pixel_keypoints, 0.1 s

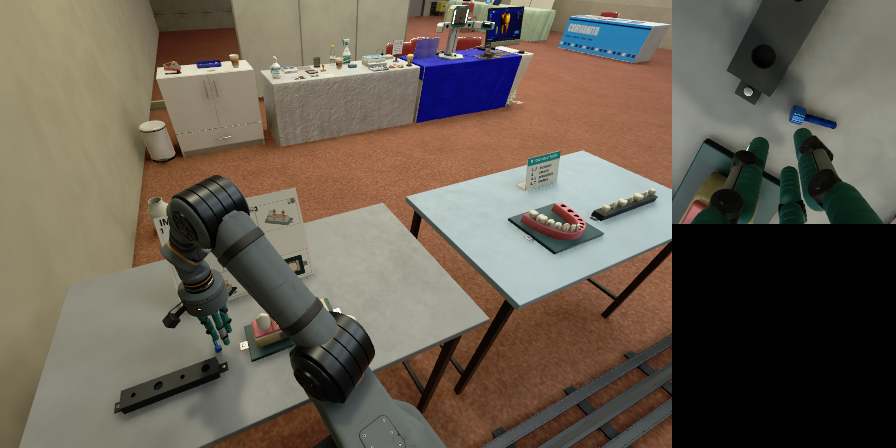R -301 296 824, 5 81 59, -99 11 -6, 27. Base. Camera 813, 0 -77 -64

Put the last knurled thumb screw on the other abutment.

R370632500394673500373677499 B500500500
